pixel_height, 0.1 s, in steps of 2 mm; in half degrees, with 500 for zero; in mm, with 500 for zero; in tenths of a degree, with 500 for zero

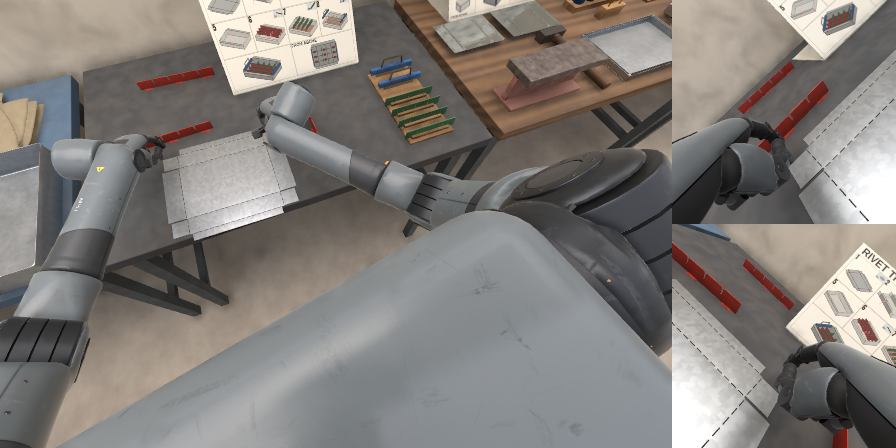R -164 618 561, -6 100 7, -50 -9 86, 0, tips 35 77 94, 30 110 120, 6 40 65, -13 38 60. L -465 622 451, -1 100 8, 17 8 -98, 0, tips 35 -77 94, 30 -110 120, 6 -41 64, -13 -38 60. Base. Camera 1459, 0 91 42, 100 0 0

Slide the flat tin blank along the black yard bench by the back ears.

R277136410500500500500t500500500i500500500m500500501r500500501 L159169409500500500500t500500500i500500500m500500500r500500500 B500500500
